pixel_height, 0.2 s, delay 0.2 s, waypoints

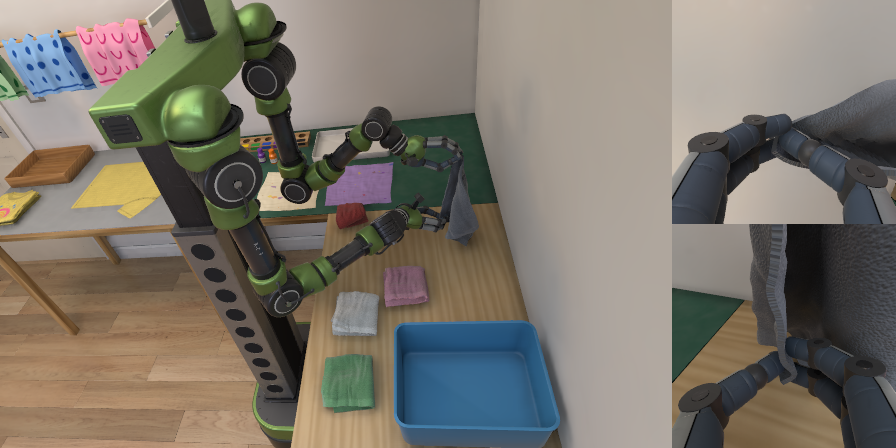R 167 954 1032, 86 44 25, 29 -2 -96, 0, tips 0 -6 143, 12 8 145, -12 7 145. L 209 728 1027, 96 14 -24, -16 98 -9, 0, tips 0 5 142, 12 -3 144, -12 -7 145. Base. Camera 1062, -11 66 74, 99 17 0

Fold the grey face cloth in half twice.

R435219118485497495500t500510496i500492497m500493497 L453150338458501513500t500491496i500505498m500510496 B500500500
